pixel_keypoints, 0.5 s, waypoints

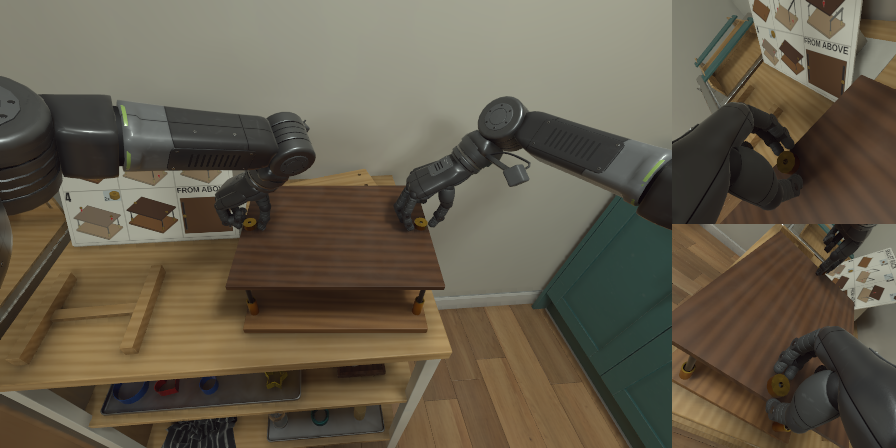R 168 -4 636, 0 72 69, -100 2 -2, 30, tips 15 25 124, 24 69 125, 7 69 125, -10 41 66, -22 39 60. L -168 -3 635, 0 72 70, 97 18 -19, 30, tips 15 -24 124, 24 -69 125, 7 -69 125, -10 -40 66, -22 -39 60. Base. Head 0 44. Camera 1128, 0 -72 -69

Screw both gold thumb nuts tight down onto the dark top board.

R597419501590497496577493505t501511498i500494499m499494499r500500500l501500500 L401420501421501495406491506t499497500i500508500m499504500r500500500l501500499 B500500500
